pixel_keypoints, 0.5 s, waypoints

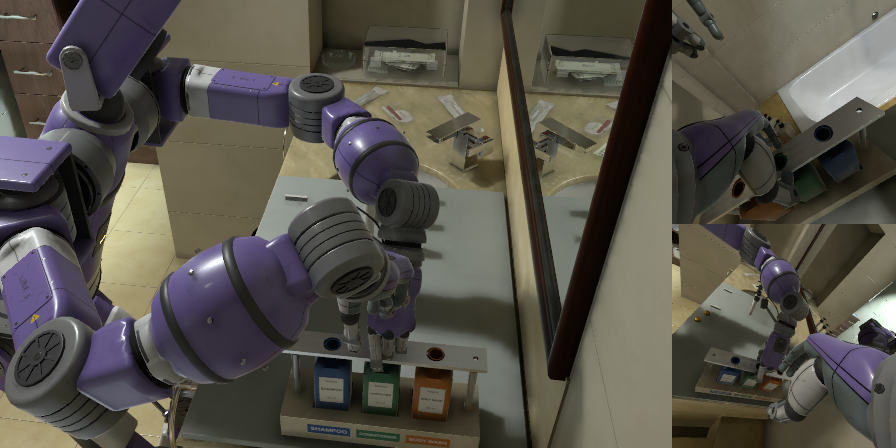R 37 117 800, 1 80 60, 47 -53 70, 50, tips 15 14 124, 23 79 125, 7 79 126, -10 40 66. L 64 188 997, -3 79 61, 15 -60 79, 23, tips 17 -20 107, 17 -72 107, 6 -45 63, -10 -42 56. Base. Camera 921, 0 -80 -60

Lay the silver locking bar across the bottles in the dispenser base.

R533528500516678498544618502t500499499i500500500m500500500r500500500 L550605504544683498542704510t500488496i502512496m500500500r500500500
